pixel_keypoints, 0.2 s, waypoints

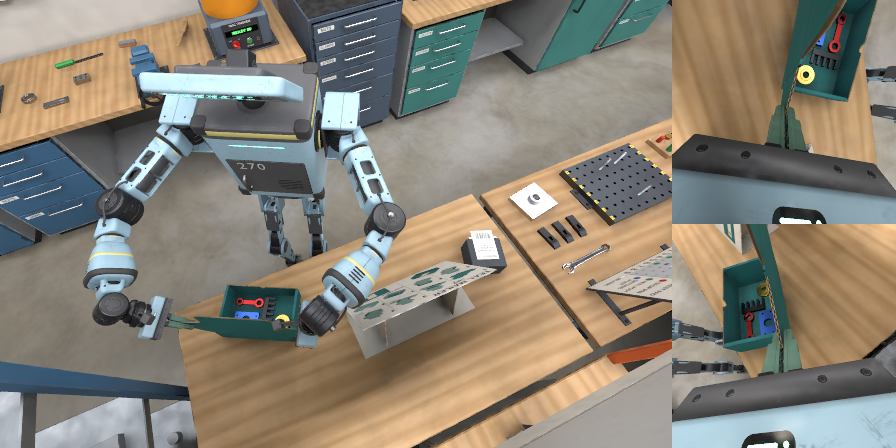R -434 299 971, 75 37 55, -8 88 -48, 2. L -102 303 928, -31 44 84, 7 -87 48, 2. Base. Camera 1151, -4 -49 -87

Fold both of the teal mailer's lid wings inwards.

R312630505355643500354650504 L474641504464651500463658505 B500500500
